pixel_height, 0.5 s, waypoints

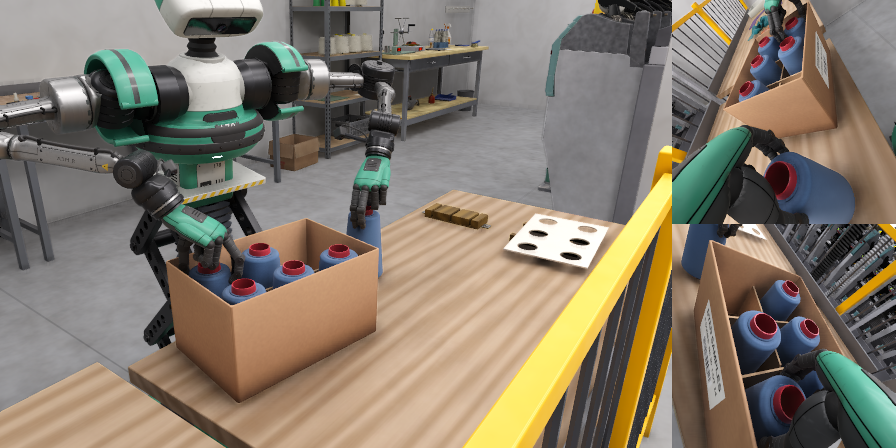R -224 441 872, -1 100 -1, 100 1 -5, 68, tips 15 6 125, 24 88 126, 7 89 125, -10 42 56, -22 42 51. L 65 443 1170, 0 100 0, 31 0 95, 67, tips 15 -5 124, 24 -88 125, 6 -88 125, -10 -40 59, -21 -40 53. Base. Camera 597, 0 37 93, 100 0 0

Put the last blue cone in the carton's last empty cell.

R209269163500500500505t500497500i501503500m500503500r500500500l501499501 L364182234501499500486t501475498i499513500m500514498r500499498l500499498 B500500500
